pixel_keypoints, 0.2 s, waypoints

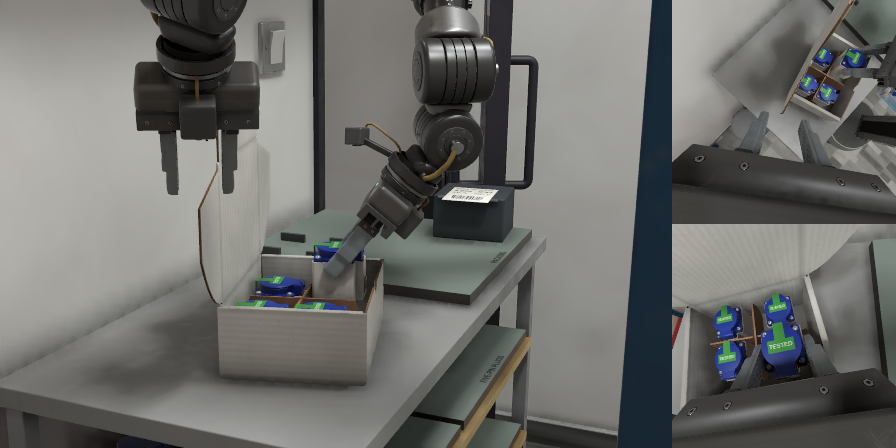R 3 45 1165, -62 73 27, 14 -24 96, 53. L -134 -44 916, -7 77 64, 99 -3 14, 42. Base. Camera 424, 0 -97 -24

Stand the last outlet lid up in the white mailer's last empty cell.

R560480506496596508503572503 L361274500 B500500500
